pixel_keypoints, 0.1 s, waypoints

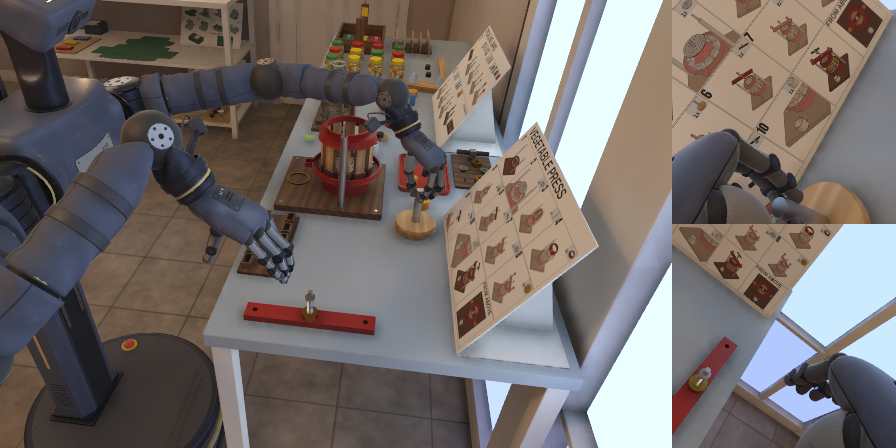R -131 55 742, -4 81 59, 99 10 -7, 96, tips 15 -12 123, 21 106 124, 4 106 125, -13 107 122, -28 104 102. L 185 -66 1105, -4 81 59, -80 -38 47, 10, tips 15 -33 124, 24 -56 126, 6 -59 125, -10 -40 61, -21 -40 56. Base. Camera 689, 4 -81 -59

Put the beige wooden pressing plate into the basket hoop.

R405452500 L591380499578450497586455501t501488496i498507498m500505498r500500497l501500499 B500500501
